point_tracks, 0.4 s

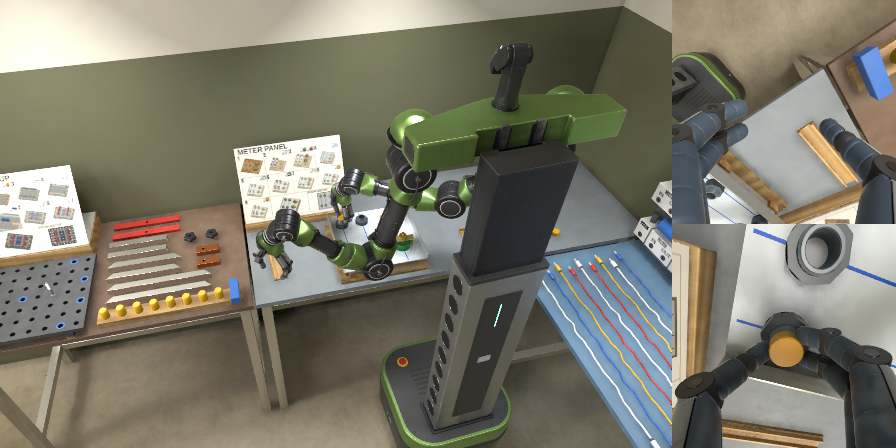R 22 -24 1979, 1 74 68, 59 54 -60, 20, tips 0 -19 144, 12 18 145, -12 18 146. L -202 146 1645, 2 74 68, -89 -30 35, 64, tips 0 41 145, 12 -40 146, -12 -40 146. Base. Camera 1423, -2 -73 -68
0: (340.5, 192.9, 1.897)
1: (337.8, 214.1, 1.991)
2: (343.8, 219.5, 1.967)
3: (0.000, -0.019, 0.144)
4: (0.012, 0.018, 0.145)
5: (-0.012, 0.018, 0.146)
10: (268.7, 241.8, 1.564)
11: (261.9, 263.9, 1.659)
12: (283.7, 272.4, 1.630)
13: (0.000, 0.041, 0.145)
14: (0.012, -0.040, 0.146)
15: (-0.012, -0.040, 0.146)
base: (0.000, 0.000, 0.000)

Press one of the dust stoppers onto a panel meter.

0: (340.6, 192.8, 1.897)
1: (338.6, 214.6, 1.987)
2: (343.1, 218.7, 1.970)
3: (0.000, -0.018, 0.144)
4: (0.012, 0.017, 0.145)
5: (-0.012, 0.017, 0.146)
10: (268.7, 241.9, 1.564)
11: (261.8, 263.9, 1.660)
12: (283.7, 272.5, 1.630)
14: (0.012, -0.040, 0.147)
